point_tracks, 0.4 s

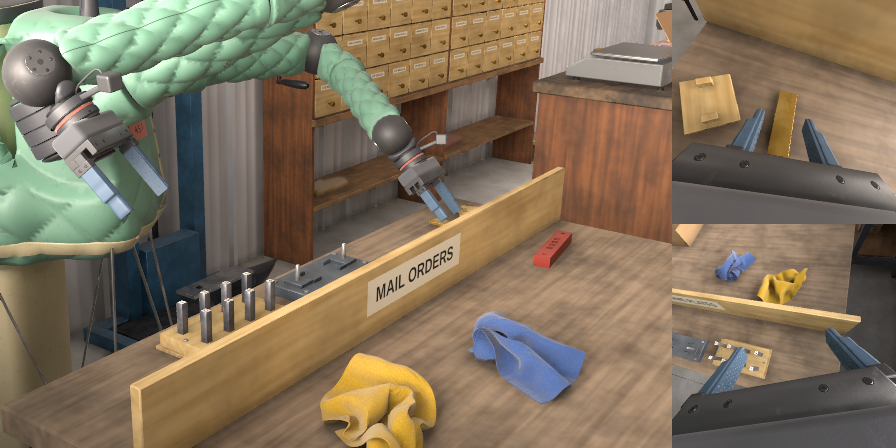R -259 -37 1242, 63 77 9, -21 28 -94, 110. L 244 -28 2027, 58 81 -12, -53 26 -81, 54. Base. Camera 653, 2 -95 -32
0: (80.6, 124.7, 1.231)
1: (159.0, 183.3, 1.302)
2: (119.1, 207.9, 1.181)
10: (414.7, 166.0, 2.041)
11: (440.0, 214.6, 1.997)
12: (454.6, 206.0, 2.057)
base: (0.000, 0.000, 0.000)

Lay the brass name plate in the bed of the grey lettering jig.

0: (80.3, 124.5, 1.231)
1: (158.8, 183.2, 1.302)
2: (118.9, 207.7, 1.181)
10: (416.5, 172.7, 2.043)
11: (441.9, 221.4, 1.999)
12: (456.4, 212.6, 2.059)
